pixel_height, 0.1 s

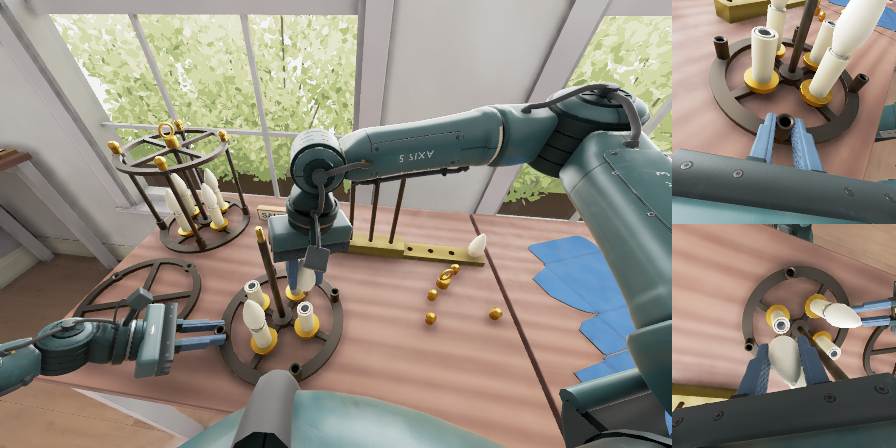R -51 341 253, -14 99 -6, -93 -15 -35, 33. L -232 481 228, 80 50 33, 38 0 -93, 20. Base. Camera 513, 0 66 75, 100 0 0

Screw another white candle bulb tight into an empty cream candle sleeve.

R301288150500491501494 L217332033500500500495 B500500500
